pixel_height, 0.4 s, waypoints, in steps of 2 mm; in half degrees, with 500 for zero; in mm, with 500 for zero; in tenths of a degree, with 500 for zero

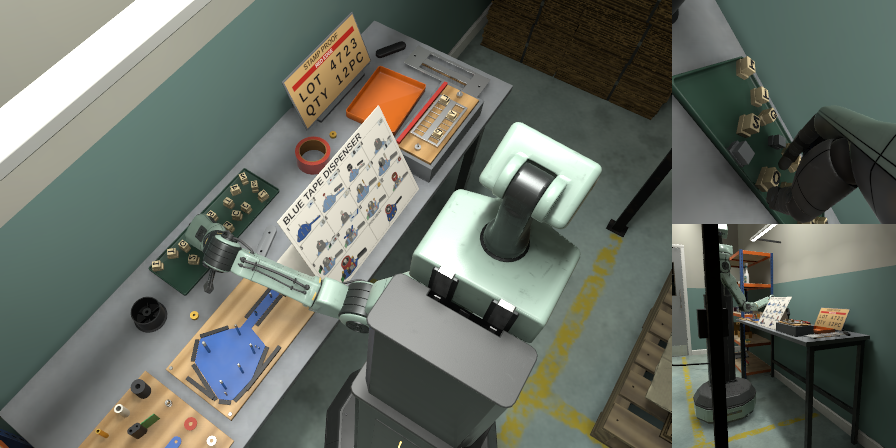R -347 1404 757, 21 89 40, -84 -5 54, 14, tips 19 33 149, 21 79 150, 8 52 90, -13 48 80. Base. Camera 2296, -2 87 50, 100 2 0

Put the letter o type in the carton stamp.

R217241441500500500491t500505500i500494500m500500500r500500500 B500500500
